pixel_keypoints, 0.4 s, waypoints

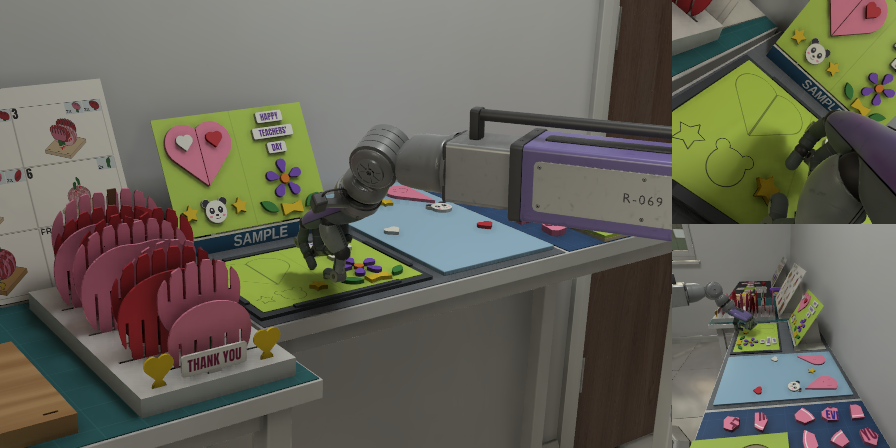R -21 74 1586, -2 95 33, -56 -28 78, 8, tips 18 27 104, 18 68 105, 7 33 74, -8 29 67, -18 31 60. Base. Camera 601, 2 -95 -33

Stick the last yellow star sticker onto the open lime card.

R502425545507546543493535546t500497500i499503500m500503508r500501509l500501507 B500500500
